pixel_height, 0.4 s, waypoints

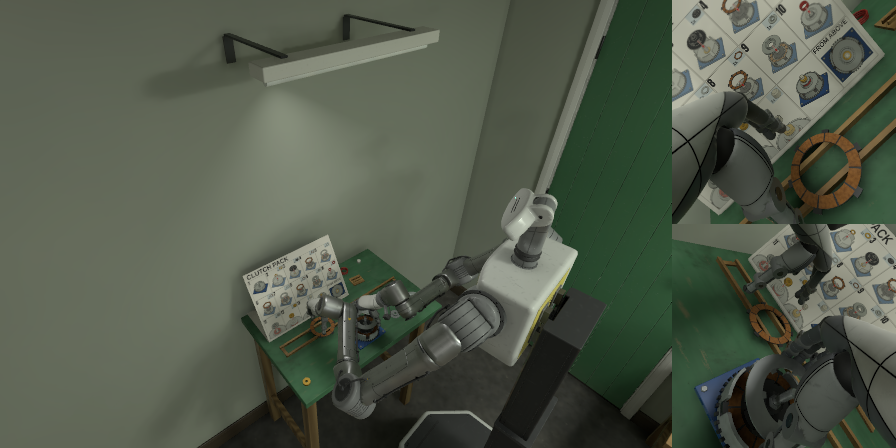R 105 1288 1047, 1 100 5, -92 -1 39, 97, tips 9 -5 134, 25 106 136, 6 108 135, -11 106 131. L -81 1295 1057, -6 100 1, 46 3 -89, 104, tips 9 10 133, 25 -111 135, 7 -113 136, -11 -43 71. Camera 1377, -1 61 80, 100 1 0

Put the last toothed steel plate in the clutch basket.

R364322075499500500486t499505501i500498500m500499500r500499500 L318319082500498500499t500500500i500499500m500502500r500500500
